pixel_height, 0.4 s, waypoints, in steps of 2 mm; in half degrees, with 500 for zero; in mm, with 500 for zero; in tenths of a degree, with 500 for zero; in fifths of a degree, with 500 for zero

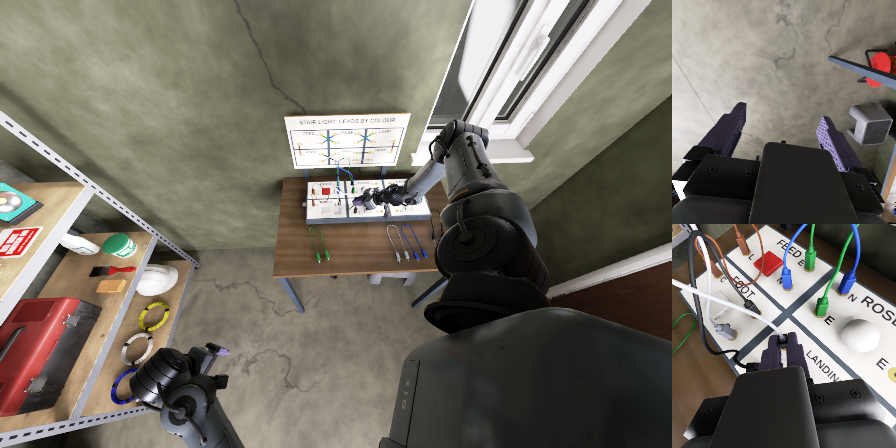R 95 803 642, -63 67 39, 53 1 85, 12. L -332 718 -8, 0 100 0, 36 0 93, 94. Base. Head -69 57. Camera 1669, 0 84 54, 100 0 0

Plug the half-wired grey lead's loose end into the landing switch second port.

R356202427500501499488 L211371475 B500500500 E500500
